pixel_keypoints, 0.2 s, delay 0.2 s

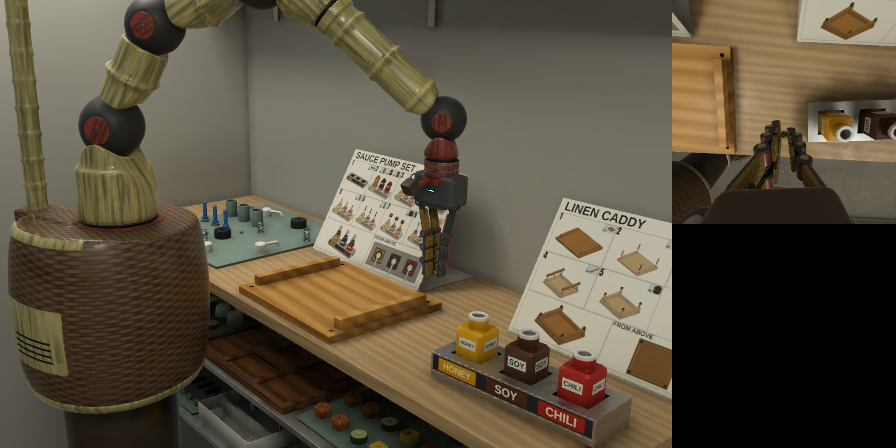R 190 78 1474, -1 96 28, 67 22 -71, 10. Base. Camera 664, 0 -96 -28

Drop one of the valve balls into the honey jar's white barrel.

R640483439631577439642582441 B500500500
